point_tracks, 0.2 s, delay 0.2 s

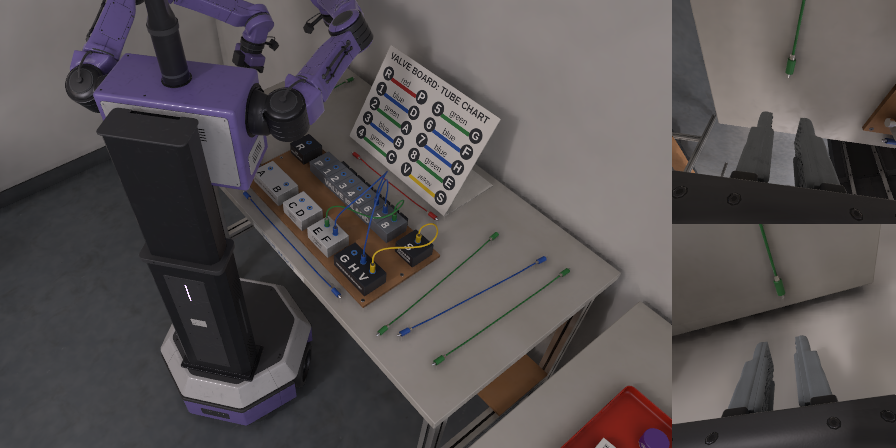R 34 -580 1917, 33 46 83, -53 -64 56, 23. L -278 -404 1774, -29 77 57, 58 62 -54, 23. Base. Camera 2045, -2 -65 -76
0: (333.3, 15.2, 1.818)
1: (349.3, 46.1, 1.905)
2: (342.0, 39.8, 1.929)
10: (249.9, 49.5, 1.705)
11: (245.2, 90.8, 1.762)
12: (238.1, 83.7, 1.785)
base: (0.000, 0.000, 0.000)

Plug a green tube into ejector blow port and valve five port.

0: (335.8, 40.8, 1.882)
1: (351.4, 68.5, 1.972)
2: (343.5, 62.4, 1.995)
10: (253.1, 76.0, 1.767)
11: (248.2, 115.2, 1.822)
12: (241.0, 108.1, 1.846)
